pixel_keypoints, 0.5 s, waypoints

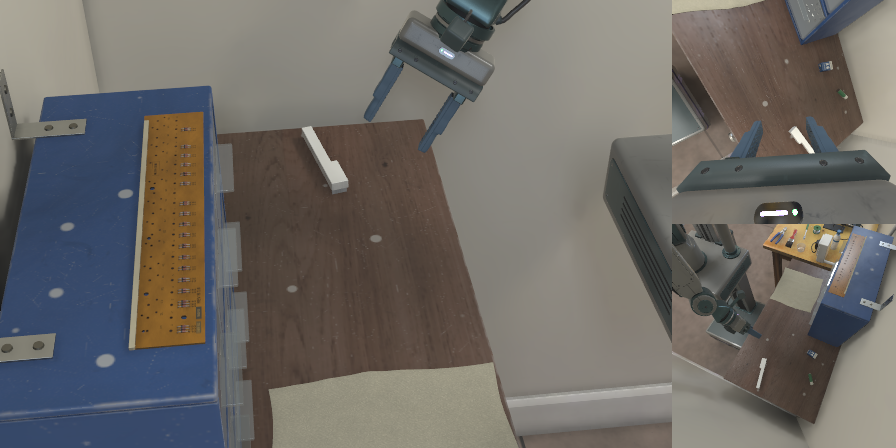R 74 -115 1256, -48 78 41, -87 -49 -9, 62. Camera 850, -2 -78 -63

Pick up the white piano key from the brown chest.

R554271523556384558493372547
